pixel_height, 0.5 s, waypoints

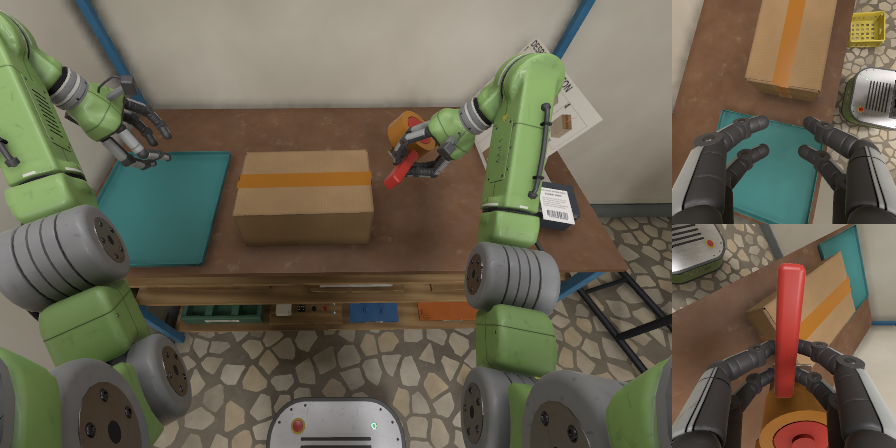R 153 473 490, -57 81 14, -69 -57 45, 15, tips 19 -13 145, 18 18 146, -18 15 146, -18 -16 146. L -353 419 475, 36 91 23, 21 16 -97, 37, tips 18 28 146, 18 -25 145, -18 -25 145, -18 25 145. Base. Head 0 55. Camera 729, 0 82 57, 100 0 0

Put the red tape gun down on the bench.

R453174193503466460485t500521489i502467484m502471485r502535481 L210160268493512487492t500494501i500506500m500506500r500494500 B500500500
